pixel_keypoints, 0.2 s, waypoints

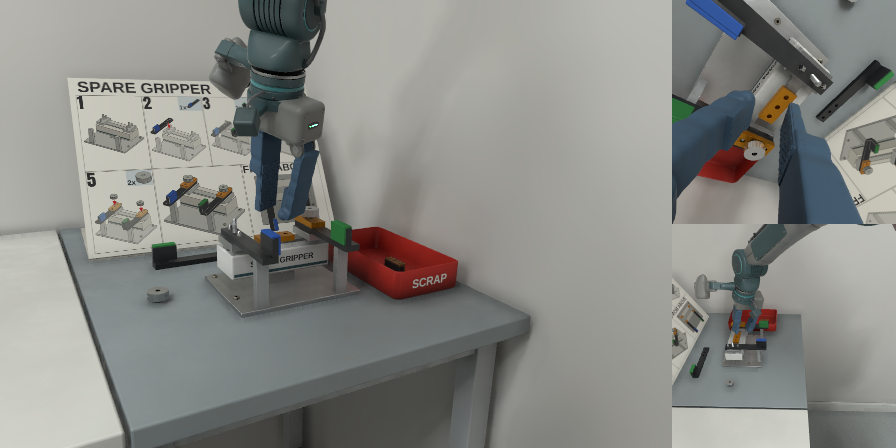R -88 -30 711, -13 86 50, -78 -40 48, 29. Base. Camera 280, 3 -96 -26

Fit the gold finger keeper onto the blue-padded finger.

R440337540443476522424454534 B500500500
